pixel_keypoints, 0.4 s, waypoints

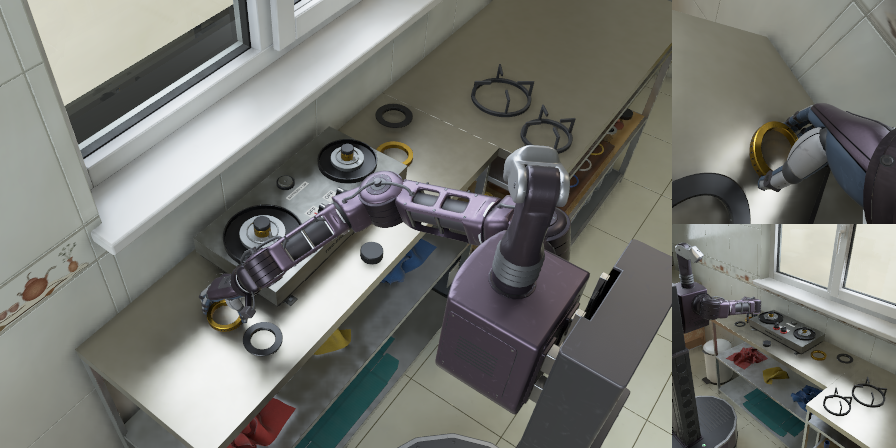R -231 188 1489, 0 67 74, -95 -22 20, 71, tips 13 -2 105, 18 83 106, 4 82 105, -10 77 102, -23 78 90. Base. Camera 1232, 0 -67 -74

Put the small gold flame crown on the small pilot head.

R383576497406635498373622496t501524500i499486502m500491500r500499500l500500500 B500500500
